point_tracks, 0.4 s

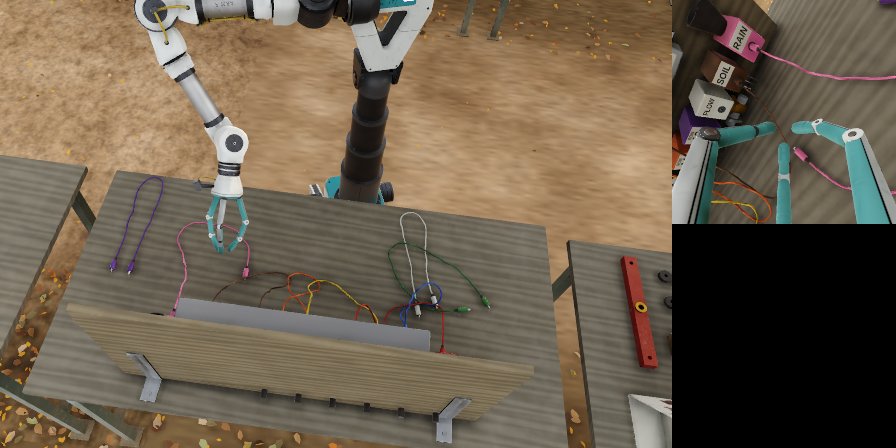R -311 64 1472, -12 97 22, 4 -22 97, 25, tips 0 -19 200, 16 10 200, -16 9 199. Base. Camera 1426, 5 -53 -85
0: (225.4, 203.7, 1.445)
1: (220.0, 248.5, 1.450)
2: (224.0, 244.2, 1.494)
3: (0.000, -0.019, 0.200)
4: (0.016, 0.010, 0.200)
5: (-0.016, 0.009, 0.199)
base: (0.000, 0.000, 0.000)

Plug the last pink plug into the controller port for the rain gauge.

0: (252.5, 190.0, 1.508)
1: (248.1, 233.0, 1.514)
2: (251.0, 229.2, 1.558)
